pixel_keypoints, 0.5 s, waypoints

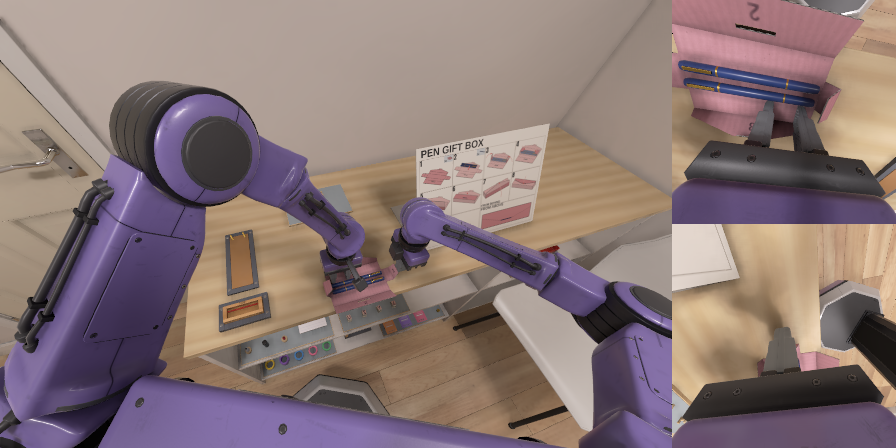R 180 117 675, 0 61 79, 29 76 -59, 0. L 10 141 676, -1 58 82, -96 22 -17, 30. Base. Head 8 52. Camera 1412, 0 -62 -79

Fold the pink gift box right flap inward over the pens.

R564531502553559505557572497 L504548513494581511511574511 B500500500
